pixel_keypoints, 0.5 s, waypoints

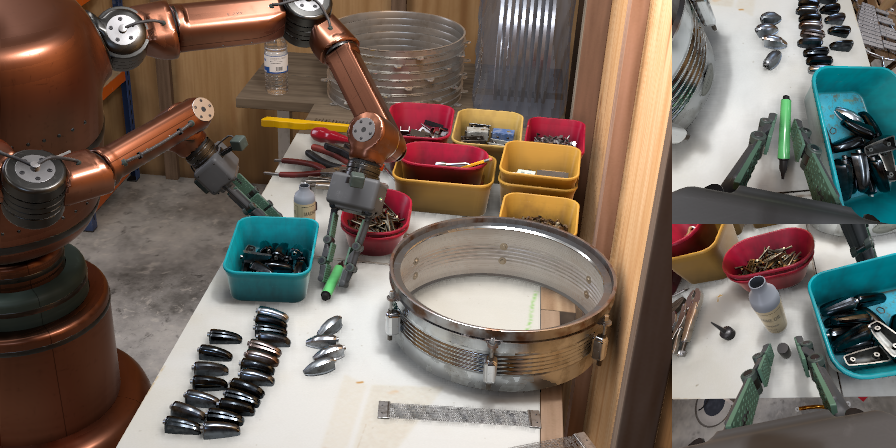R -131 -9 1942, 67 66 34, -2 47 -88, 40. L -1 91 1771, -26 96 -9, -91 -22 34, 28. Camera 941, 0 -88 -47

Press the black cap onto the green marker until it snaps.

R392431500434488491434495509 L514478500495571498504574503
